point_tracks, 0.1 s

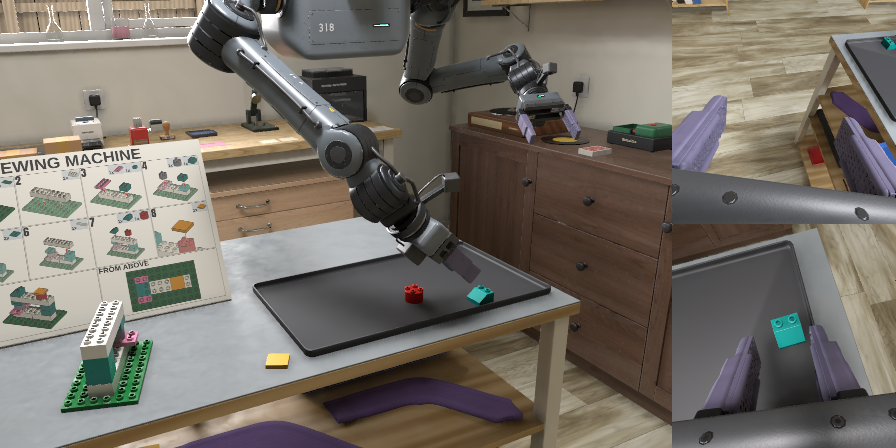R 207 70 1012, 69 55 47, 37 29 -88, 44. L 497 -205 1400, 11 76 -64, -99 10 -6, 94. Base. Camera 471, -3 -95 -32
0: (414.7, 225.3, 0.956)
1: (449.8, 258.8, 1.041)
2: (471.1, 272.6, 0.984)
10: (535.6, 100.3, 1.478)
11: (528.3, 135.7, 1.397)
12: (576.9, 130.9, 1.404)
base: (0.000, 0.000, 0.000)

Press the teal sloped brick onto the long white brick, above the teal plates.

0: (433.1, 230.2, 0.960)
1: (462.4, 261.9, 1.050)
2: (487.1, 275.1, 0.996)
10: (535.6, 100.2, 1.478)
11: (528.3, 135.6, 1.398)
12: (576.9, 130.8, 1.404)
